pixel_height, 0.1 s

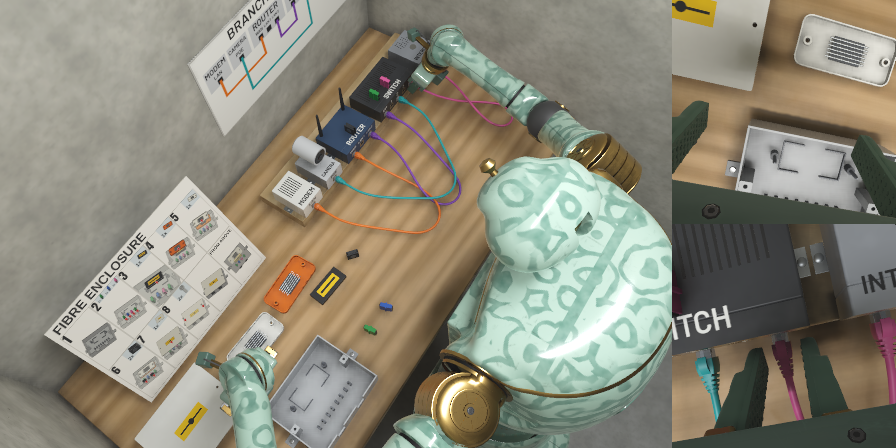R 72 1242 1020, -33 91 24, 58 0 81, 27. L -300 1146 230, -22 96 15, 58 0 81, 110. Base. Camera 1303, -10 89 44, 99 11 0

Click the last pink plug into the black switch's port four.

R416083062500500500506 L250381158 B500500500
